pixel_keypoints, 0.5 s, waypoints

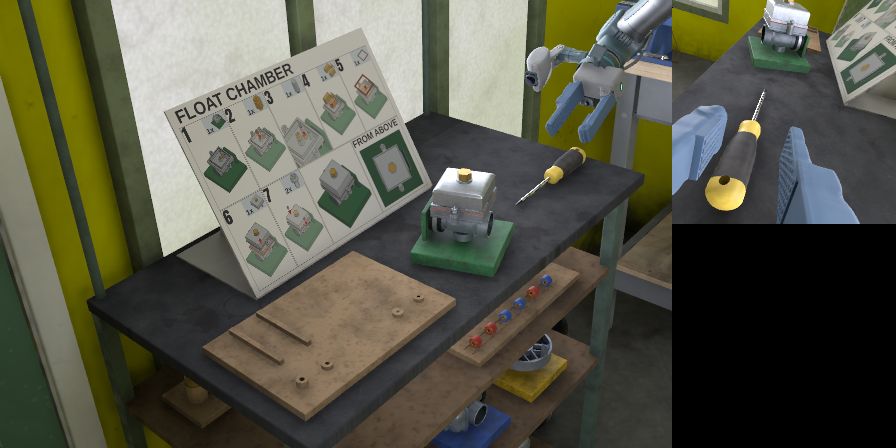R 391 -173 1523, -60 73 -34, -72 -31 62, 47. Base. Camera 745, -7 -85 -52

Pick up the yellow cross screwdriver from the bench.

R751296506734365502701352502 B500500500
